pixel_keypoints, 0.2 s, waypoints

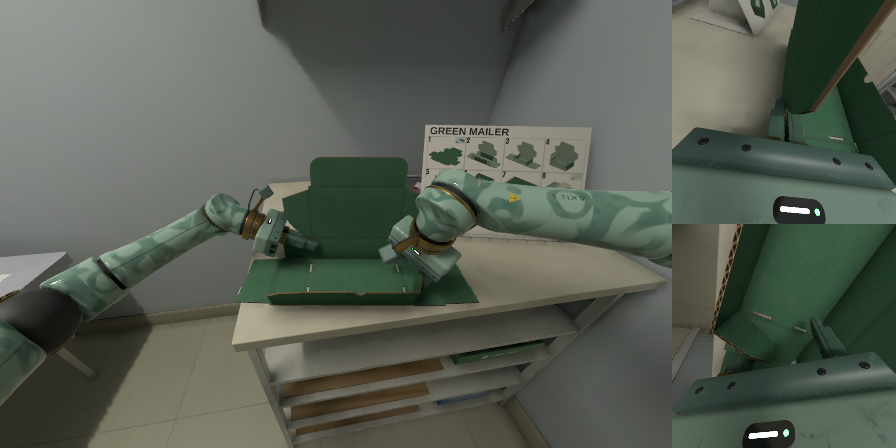R 145 101 470, -6 63 78, -66 -61 44, 71. L -56 47 528, 93 32 20, -2 57 -82, 2. Base. Head 6 34. Camera 1212, 0 -83 -56

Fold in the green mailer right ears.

R566528481569591505530561467 L425506503475533510476527499 B500500500 E501503
